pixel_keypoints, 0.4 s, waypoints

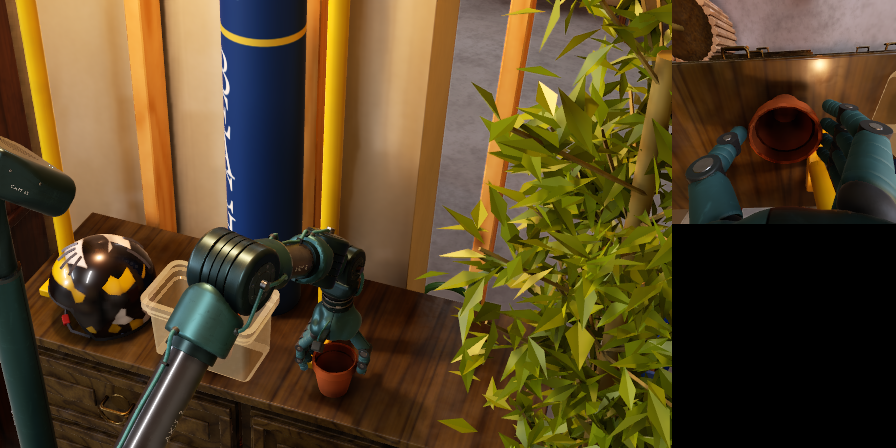R -2 265 1904, -3 80 60, -94 -23 26, 89, tips 0 -56 144, 35 51 146, 12 52 146, -12 52 146, -35 52 146. Camera 1437, 4 -80 -60

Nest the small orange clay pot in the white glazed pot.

R500631500523709500473689500t500498500i500482500m500491501r500500500l500483500
